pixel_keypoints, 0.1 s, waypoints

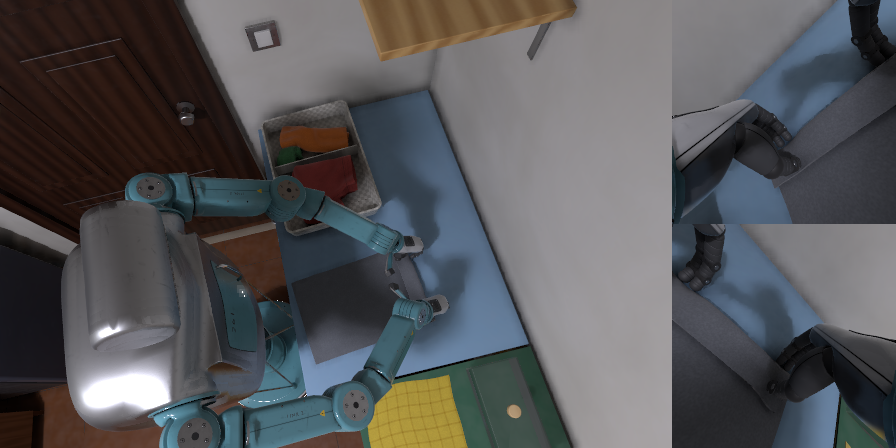R 272 256 1198, -3 40 92, 95 -28 15, 28, tips 15 26 124, 21 68 125, 4 69 125. L 219 101 1267, -3 40 92, -95 28 -15, 28, tips 15 -25 124, 21 -69 125, 4 -69 125. Base. Camera 2044, -7 -37 -93

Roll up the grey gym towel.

R600612500583630500596623499t500503500i500497500m500497500 L576526501562550501573544500t501491498i500506499m500503499 B499500500
